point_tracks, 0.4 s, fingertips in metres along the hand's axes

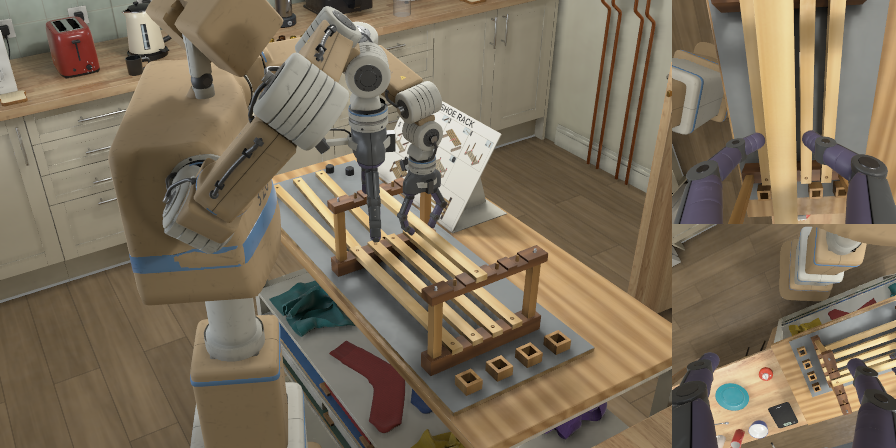R 56 -26 1236, 5 85 53, -6 -53 85, 126, tips 0 -74 146, 0 74 147. L 195 4 1739, 5 85 53, 89 -28 37, 37, tips 0 27 145, 0 -27 146. Base. Camera 1161, -5 -85 -53
0: (367.9, 140.3, 1.172)
1: (374.5, 231.4, 1.174)
2: (365.6, 185.3, 1.298)
3 thumb: (0.000, -0.074, 0.146)
4 index: (0.000, 0.074, 0.147)
10: (421.0, 178.8, 1.675)
11: (431.1, 221.4, 1.749)
12: (410.0, 228.5, 1.728)
13 thumb: (0.000, 0.027, 0.145)
14 index: (0.000, -0.027, 0.146)
base: (0.000, 0.000, 0.000)

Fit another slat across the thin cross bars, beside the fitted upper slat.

0: (367.7, 140.2, 1.172)
1: (374.3, 231.3, 1.174)
2: (365.4, 185.3, 1.298)
10: (419.5, 173.2, 1.672)
11: (430.3, 216.0, 1.746)
12: (407.9, 223.4, 1.724)
13 thumb: (0.000, 0.028, 0.146)
14 index: (0.000, -0.029, 0.147)
